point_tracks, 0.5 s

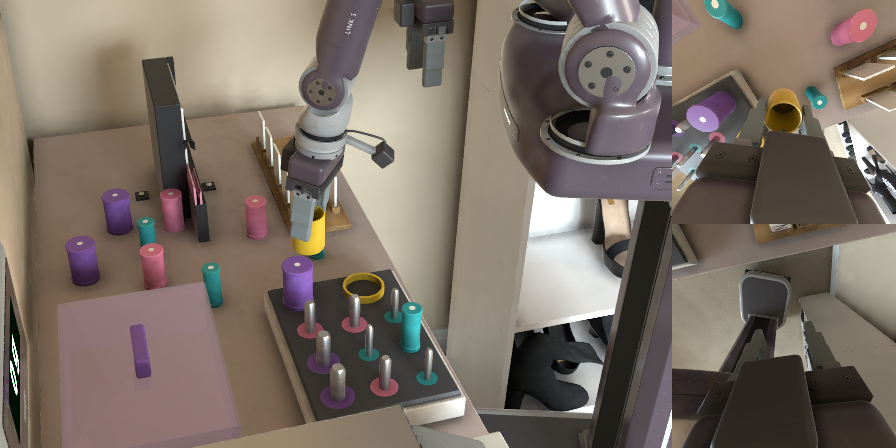R 133 -235 1421, 1 83 56, -28 -53 80, 56. L -39 -5 1326, -13 80 59, 34 -52 78, 47. Base. Camera 1616, 0 -83 -56
0: (426.3, -8.2, 1.354)
1: (432.1, 78.6, 1.391)
2: (414.1, 58.5, 1.452)
10: (317.6, 147.9, 1.255)
11: (315.7, 207.4, 1.352)
12: (298.4, 231.9, 1.300)
base: (0.000, 0.000, 0.000)

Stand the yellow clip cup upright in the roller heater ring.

0: (426.7, -8.3, 1.354)
1: (432.3, 78.6, 1.390)
2: (414.3, 58.5, 1.451)
10: (371.5, 168.3, 1.196)
11: (360.3, 230.7, 1.290)
12: (354.8, 257.0, 1.239)
